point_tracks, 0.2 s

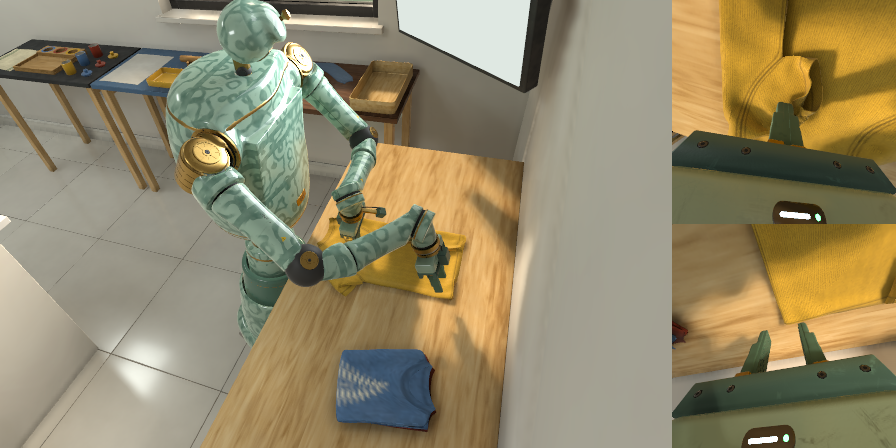R 274 151 1146, 38 73 57, 34 -68 65, 39. L 64 39 1348, 15 54 83, -32 82 -48, 0. Base. Camera 1015, -9 -70 -71
0: (426.9, 248.4, 1.078)
1: (436.7, 288.9, 1.127)
2: (440.8, 271.7, 1.166)
10: (351.0, 214.0, 1.249)
11: (354.6, 238.2, 1.344)
12: (356.5, 232.8, 1.353)
base: (0.000, 0.000, 0.000)

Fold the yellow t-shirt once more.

0: (427.6, 248.5, 1.078)
1: (437.0, 288.9, 1.128)
2: (441.1, 271.6, 1.166)
10: (349.8, 216.9, 1.241)
11: (353.6, 241.2, 1.336)
12: (355.5, 235.8, 1.345)
